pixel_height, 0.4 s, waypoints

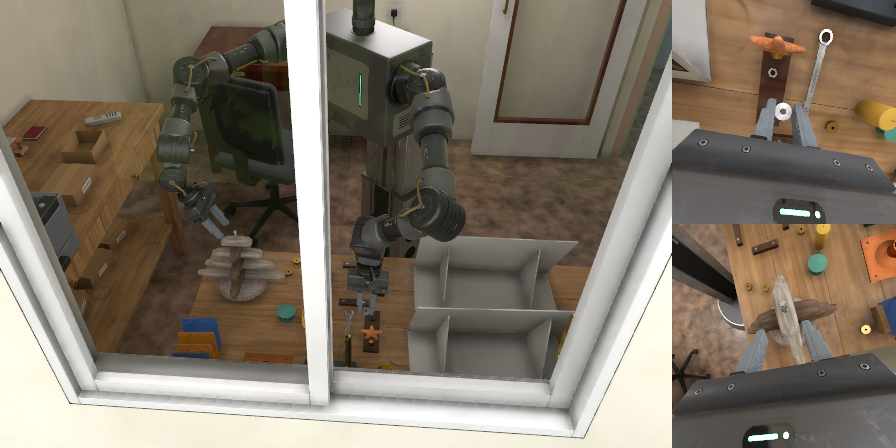R -344 1095 1310, 53 85 -6, -12 0 -99, 49. L 72 1254 1134, -5 97 -22, -99 -2 13, 23. Base. Camera 1323, -1 64 77, 100 1 0

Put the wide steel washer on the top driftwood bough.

R216215250497533497492 L338286146490527508495 B500500500
